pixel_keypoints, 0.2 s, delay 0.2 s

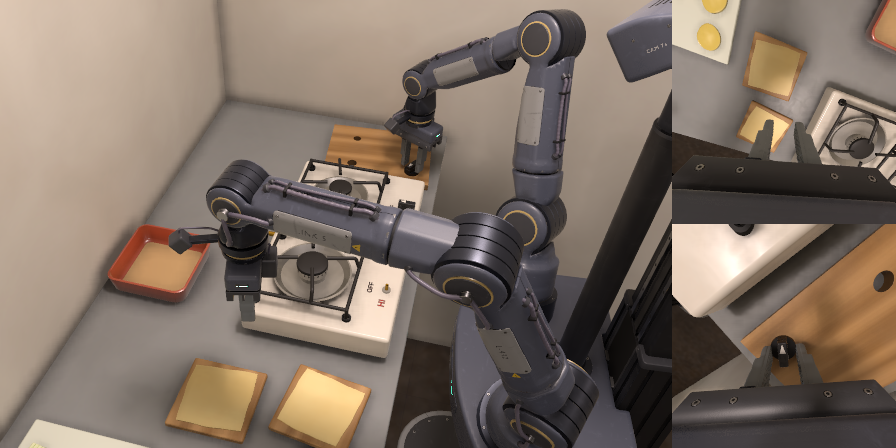R 179 -143 1573, -3 73 68, -74 -47 48, 30. L -132 123 1021, -4 73 69, -3 -69 73, 26. Base. Camera 1008, 3 -73 -68

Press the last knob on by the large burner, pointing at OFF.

R580344500578411505571405495 L408536500 B500500500
